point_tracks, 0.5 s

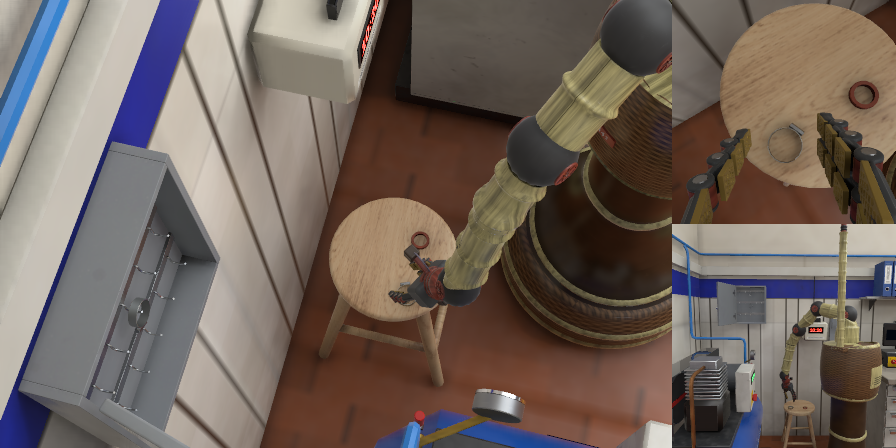R 153 125 2143, -27 4 96, 70 -68 23, 65. Camera 2594, -6 -36 -93
0: (427.3, 282.4, 2.028)
1: (393.2, 295.5, 2.134)
2: (420.4, 267.9, 2.153)

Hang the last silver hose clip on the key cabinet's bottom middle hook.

0: (424.3, 283.7, 2.052)
1: (391.8, 297.7, 2.159)
2: (419.5, 270.1, 2.178)
